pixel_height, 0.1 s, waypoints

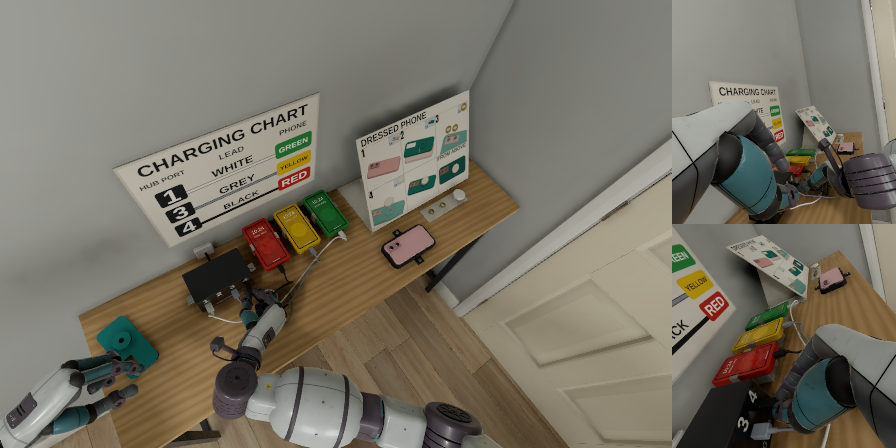R -135 884 295, -45 51 74, 87 8 48, 0, tips 22 48 153, 25 69 155, 9 54 86. L -307 712 75, 63 71 32, -25 58 -78, 8, tips 22 -37 153, 24 -78 155, 9 -54 93. Base. Camera 926, 8 86 51, 100 -9 0

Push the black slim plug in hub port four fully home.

R252294044t501512496i501489496m500500495 L129380216499499500501t500500500i500500500m500500500 B500500500
